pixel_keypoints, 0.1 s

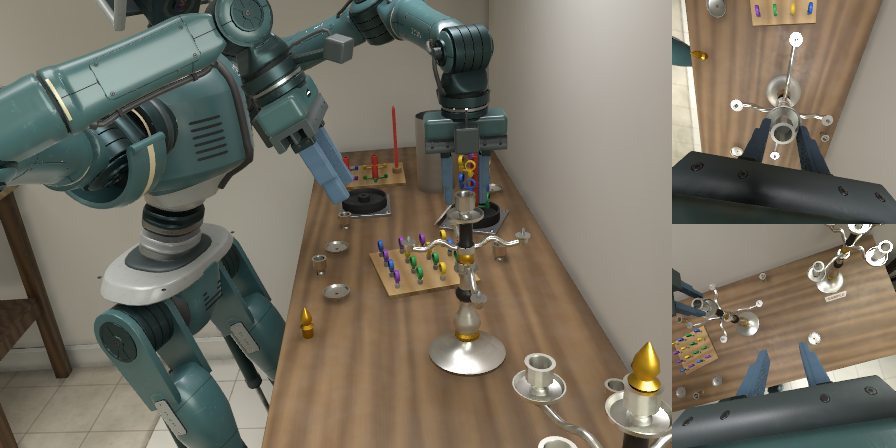R 4 -47 722, 51 80 32, -11 43 -90, 42. L 189 -43 916, 10 90 42, 99 -5 -13, 37. Base. Camera 1439, -10 -91 -41

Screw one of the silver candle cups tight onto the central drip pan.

L626335500634454503620455497
